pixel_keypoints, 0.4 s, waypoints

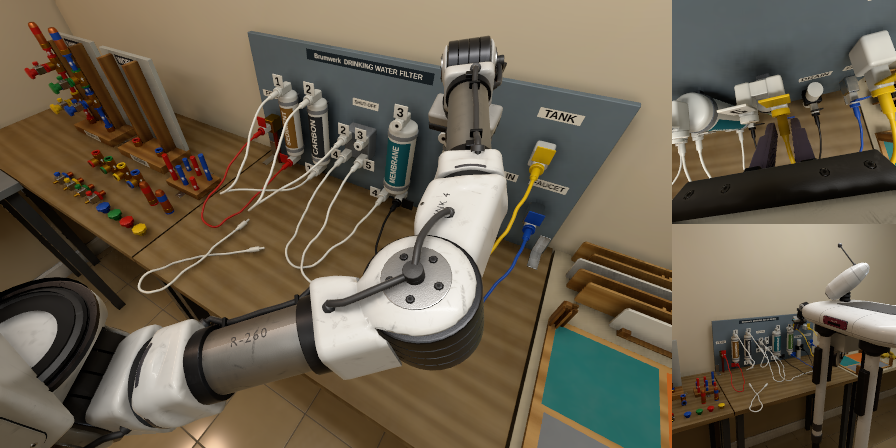R 254 -157 665, 31 30 90, 84 36 -40, 20. Base. Camera 684, -4 -69 -72

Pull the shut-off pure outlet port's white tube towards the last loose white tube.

R625325486610375492636385485 B500500500
